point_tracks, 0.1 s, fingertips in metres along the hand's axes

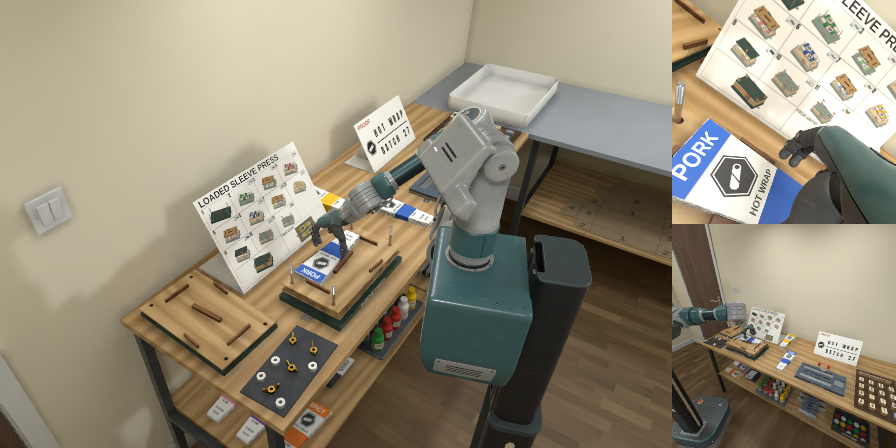R -18 65 1466, 0 82 57, -81 -34 48, 74, tips 15 1 125, 24 91 125, 6 90 125, -10 42 56, -22 41 51. Base. Camera 1062, 0 -79 -61
0: (328.6, 210.8, 1.397)
1: (342.2, 251.6, 1.443)
2: (316.0, 239.8, 1.489)
3 thumb: (0.015, 0.001, 0.125)
4 index: (0.024, 0.091, 0.125)
5 middle: (0.006, 0.090, 0.125)
6 ring: (-0.010, 0.042, 0.056)
7 little: (-0.022, 0.041, 0.051)
base: (0.000, 0.000, 0.000)

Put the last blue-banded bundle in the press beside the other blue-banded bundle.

0: (336.1, 198.4, 1.401)
1: (350.4, 241.8, 1.438)
2: (321.9, 225.7, 1.502)
3 thumb: (0.015, -0.008, 0.125)
4 index: (0.024, 0.099, 0.126)
5 middle: (0.006, 0.101, 0.125)
6 ring: (-0.010, 0.040, 0.062)
7 little: (-0.021, 0.039, 0.056)
